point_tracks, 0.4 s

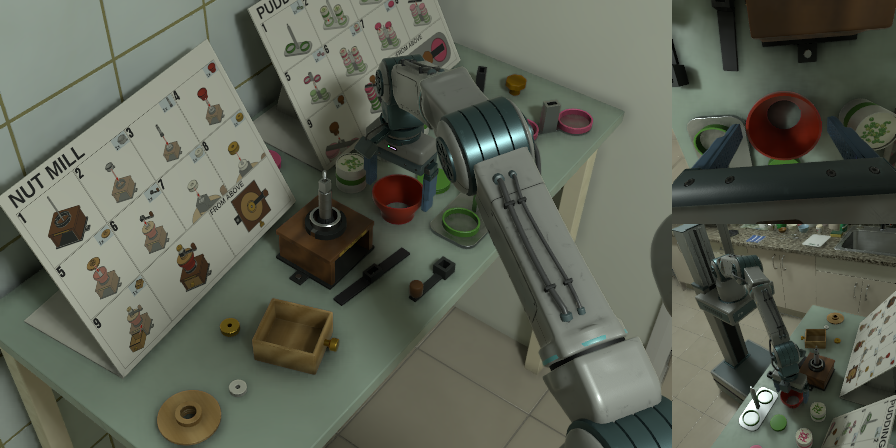R 105 -58 1549, 1 72 70, -79 -42 44, 103. Camera 1095, -1 -72 -70
0: (400.3, 132.2, 1.465)
1: (428.3, 203.2, 1.521)
2: (368.3, 173.9, 1.576)

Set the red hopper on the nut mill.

0: (400.5, 134.8, 1.468)
1: (428.5, 205.4, 1.525)
2: (368.5, 176.1, 1.579)
